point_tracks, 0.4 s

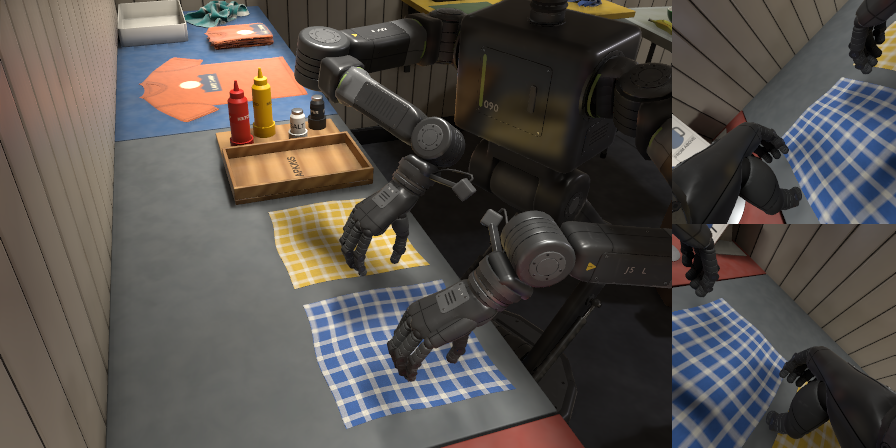R 71 64 967, -2 82 57, -90 24 -37, 50, tips 15 15 124, 21 80 126, 4 80 125, -12 80 122, -28 82 109. L 130 183 794, -2 82 57, 100 -4 8, 50, tips 15 -15 125, 21 -79 125, 4 -80 125, -12 -80 122, -27 -82 109. Base. Camera 688, 0 -82 -57
0: (381.8, 200.9, 0.898)
1: (395.0, 255.4, 0.979)
2: (359.0, 266.3, 0.954)
3: (0.015, 0.015, 0.124)
4: (0.021, 0.080, 0.126)
5: (0.004, 0.080, 0.125)
6: (-0.012, 0.080, 0.122)
7: (-0.028, 0.082, 0.109)
10: (438.7, 290.2, 0.725)
11: (453.0, 353.7, 0.797)
12: (403.5, 356.4, 0.792)
13: (0.015, -0.015, 0.125)
14: (0.021, -0.079, 0.125)
15: (0.004, -0.080, 0.125)
16: (-0.012, -0.080, 0.122)
17: (-0.027, -0.082, 0.109)
base: (0.000, 0.000, 0.000)

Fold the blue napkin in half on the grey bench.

0: (379.0, 234.8, 0.934)
1: (392.8, 284.6, 1.015)
2: (357.9, 295.9, 0.990)
3: (0.015, 0.014, 0.124)
4: (0.021, 0.079, 0.126)
5: (0.004, 0.079, 0.125)
10: (431.6, 326.7, 0.763)
11: (446.6, 384.4, 0.834)
12: (399.5, 387.8, 0.828)
17: (-0.027, -0.081, 0.109)
